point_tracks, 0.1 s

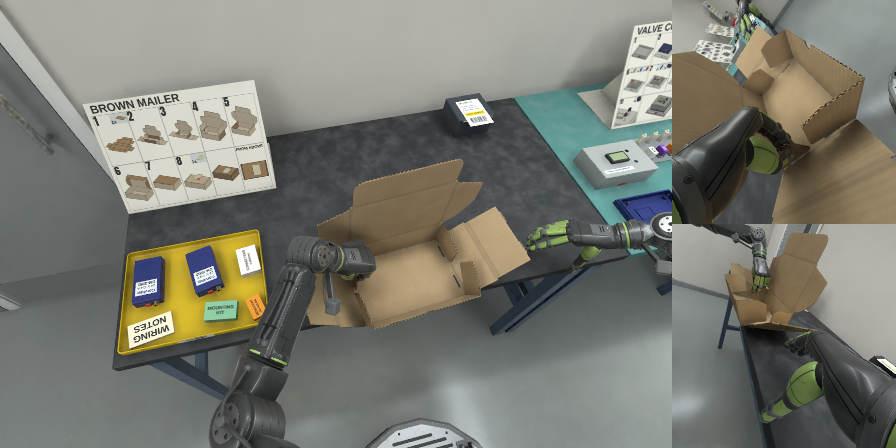R 524 83 883, -42 57 71, -86 -49 -11, 96, tips 15 -12 123, 21 106 124, 4 107 126, -13 107 122, -28 104 102. L 46 122 866, -5 39 92, -96 23 -15, 0, tips 15 -38 124, 23 -50 125, 6 -49 124, -10 -43 56, -22 -42 51. Base. Camera 848, -1 -54 -84
0: (596.9, 229.9, 0.798)
1: (569.7, 268.7, 0.890)
2: (531.8, 245.5, 0.877)
3: (0.015, -0.012, 0.123)
4: (0.021, 0.106, 0.124)
5: (0.004, 0.107, 0.126)
6: (-0.013, 0.107, 0.122)
7: (-0.028, 0.104, 0.102)
10: (359.7, 259.2, 0.756)
11: (350.3, 275.4, 0.865)
12: (358.3, 273.3, 0.868)
13: (0.015, -0.038, 0.124)
14: (0.023, -0.050, 0.125)
15: (0.006, -0.049, 0.124)
16: (-0.010, -0.043, 0.056)
17: (-0.022, -0.042, 0.051)
base: (0.000, 0.000, 0.000)

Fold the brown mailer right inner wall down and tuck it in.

0: (596.5, 229.7, 0.798)
1: (569.3, 268.6, 0.890)
2: (531.4, 245.4, 0.877)
5: (0.004, 0.107, 0.125)
6: (-0.012, 0.106, 0.122)
7: (-0.028, 0.105, 0.103)
10: (359.6, 259.7, 0.759)
11: (350.2, 276.3, 0.867)
12: (358.2, 274.2, 0.870)
13: (0.023, -0.078, 0.100)
14: (0.017, -0.029, 0.113)
15: (0.004, -0.034, 0.116)
17: (-0.021, -0.041, 0.051)
